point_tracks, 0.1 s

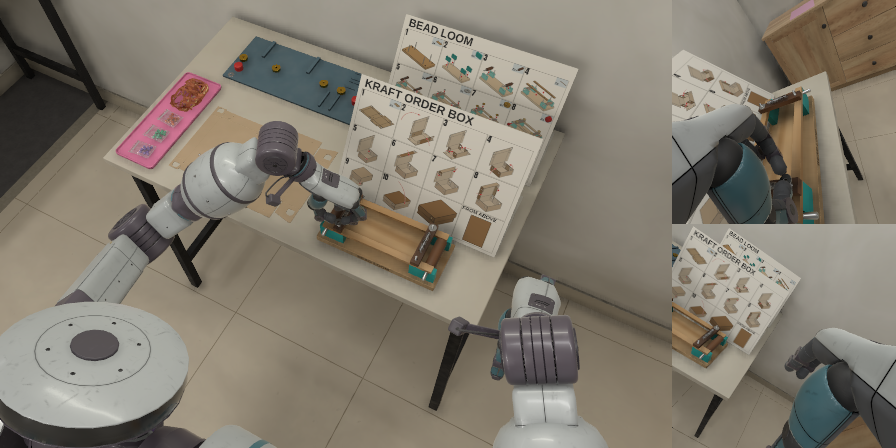R 285 171 988, 3 52 85, 47 -76 45, 119, tips 21 -14 152, 30 130 154, 6 130 155. L 8 -8 1386, 5 53 85, -99 -6 9, 2, tips 24 -41 134, 27 -72 136, 9 -55 83. Base. Camera 2068, -5 -53 -85
0: (531.4, 298.7, 0.886)
1: (498.0, 367.7, 0.957)
2: (527.5, 294.9, 1.019)
3: (0.021, -0.014, 0.152)
4: (0.030, 0.130, 0.154)
5: (0.006, 0.130, 0.155)
10: (335.9, 188.9, 1.284)
11: (333.8, 219.3, 1.387)
12: (343.4, 219.8, 1.385)
13: (0.024, -0.041, 0.134)
14: (0.027, -0.072, 0.136)
15: (0.009, -0.055, 0.083)
base: (0.000, 0.000, 0.000)

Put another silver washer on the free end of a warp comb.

0: (531.2, 298.6, 0.886)
1: (497.9, 367.7, 0.957)
2: (527.4, 294.9, 1.019)
10: (335.6, 190.3, 1.286)
11: (334.0, 220.3, 1.389)
12: (342.9, 220.7, 1.387)
13: (0.023, -0.043, 0.133)
14: (0.028, -0.069, 0.134)
